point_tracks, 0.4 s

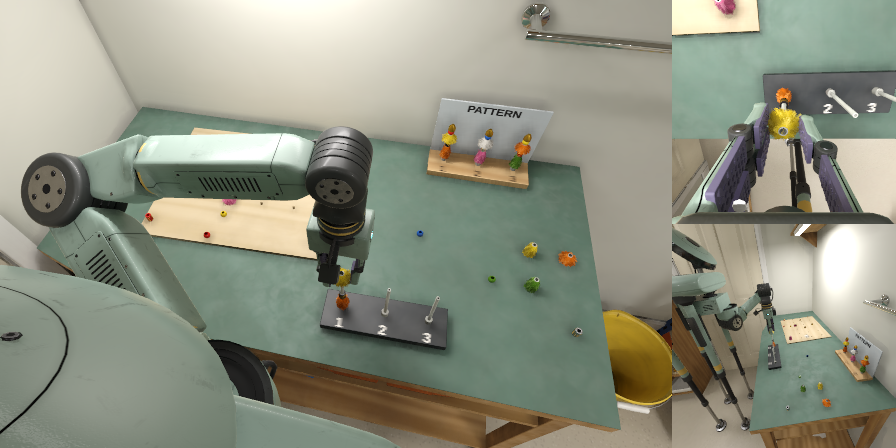R 10 78 658, 2 57 82, 97 17 -14, 29. Base. Camera 738, -2 -57 -82
0: (340.3, 229.6, 0.560)
1: (326.2, 268.4, 0.662)
2: (356.0, 274.1, 0.654)
base: (0.000, 0.000, 0.000)

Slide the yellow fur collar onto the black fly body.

0: (340.5, 236.5, 0.573)
1: (335.4, 275.0, 0.673)
2: (347.4, 277.3, 0.670)
